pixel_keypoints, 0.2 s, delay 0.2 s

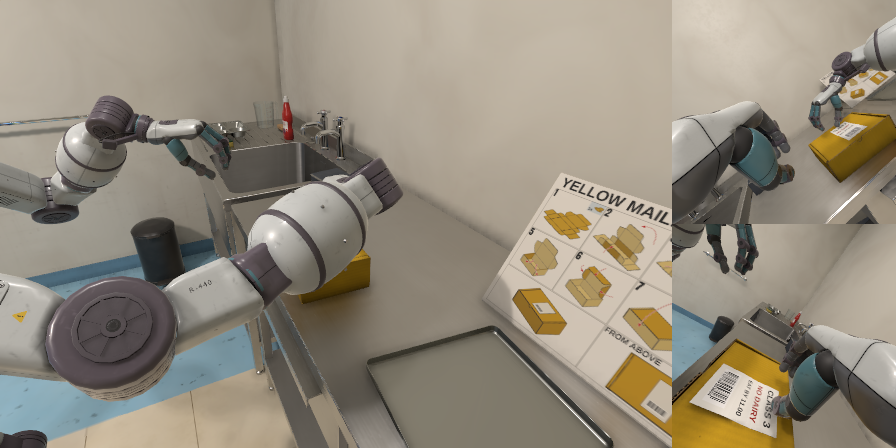R -8 -8 902, -11 64 76, -28 -76 59, 45, tips 21 24 153, 30 90 154, 6 90 154. L -298 -141 932, 55 69 47, -82 56 14, 22, tips 21 -37 153, 30 -79 154, 6 -79 155. Base. Camera 523, -2 -89 -46

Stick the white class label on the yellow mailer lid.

R502444503500514501492481505t495496500i500500500m500500499 L345355504373423503388405502t500501500i500501500m500500499 B500500500
